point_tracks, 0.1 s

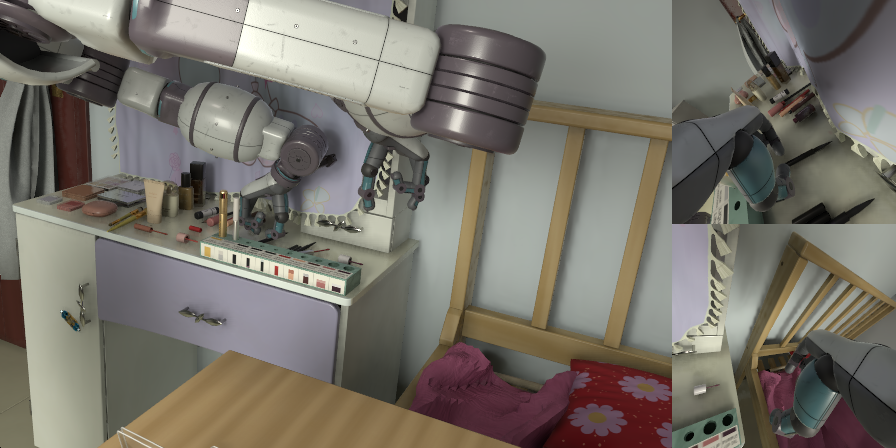R 102 -40 1253, -12 93 36, 93 -2 36, 44, tips 20 14 150, 22 102 151, 9 54 92. L -164 28 1509, -8 94 33, 83 24 -50, 7, tips 24 -39 133, 26 -78 136, 8 -55 92. Base. Camera 551, 8 -94 -33
0: (400.9, 137.6, 1.210)
1: (374.8, 201.1, 1.241)
2: (406.2, 200.9, 1.264)
3: (0.020, 0.014, 0.150)
4: (0.022, 0.102, 0.151)
5: (0.009, 0.054, 0.092)
10: (263.3, 183.7, 1.470)
11: (265.5, 237.3, 1.502)
12: (256.2, 234.3, 1.516)
13: (0.024, -0.039, 0.133)
14: (0.026, -0.078, 0.136)
15: (0.008, -0.055, 0.092)
base: (0.000, 0.000, 0.000)

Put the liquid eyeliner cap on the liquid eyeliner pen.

0: (401.0, 137.4, 1.210)
1: (374.9, 200.9, 1.241)
2: (406.2, 200.7, 1.264)
5: (0.009, 0.055, 0.092)
10: (263.4, 185.7, 1.471)
11: (265.7, 239.2, 1.503)
12: (256.3, 236.2, 1.517)
14: (0.026, -0.077, 0.136)
15: (0.008, -0.055, 0.093)
